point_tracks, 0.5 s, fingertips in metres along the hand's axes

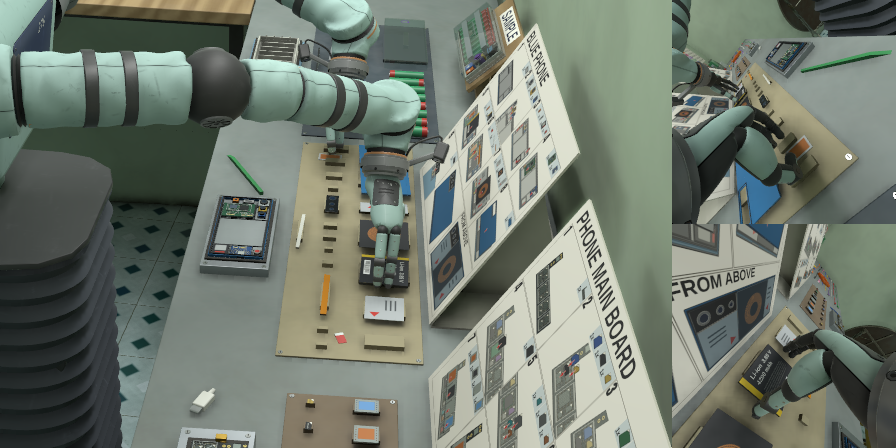R 68 51 1524, -5 86 51, -8 51 -86, 80, tips 13 -7 104, 18 85 105, 3 86 105. L -4 -121 1819, -6 86 51, 7 -51 86, 14, tips 14 -21 91, 14 -58 91, 5 -37 62. Base. Camera 853, 5 -86 -52
0: (392.0, 183.4, 1.462)
1: (386.5, 241.3, 1.567)
2: (383.7, 280.9, 1.481)
3 thumb: (0.013, -0.007, 0.104)
4 index: (0.018, 0.085, 0.105)
5 middle: (0.003, 0.086, 0.105)
10: (337.0, 80.3, 1.757)
11: (333.3, 143.7, 1.833)
12: (331.7, 153.2, 1.804)
13 thumb: (0.014, -0.021, 0.091)
14 index: (0.014, -0.058, 0.091)
15 middle: (0.005, -0.037, 0.062)
base: (0.000, 0.000, 0.000)

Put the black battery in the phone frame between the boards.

0: (391.6, 190.1, 1.468)
1: (386.2, 247.3, 1.572)
2: (383.5, 287.2, 1.486)
3 thumb: (0.013, -0.007, 0.105)
10: (337.1, 80.3, 1.757)
11: (333.3, 143.8, 1.833)
12: (331.8, 153.1, 1.804)
13 thumb: (0.014, -0.021, 0.090)
14 index: (0.014, -0.058, 0.092)
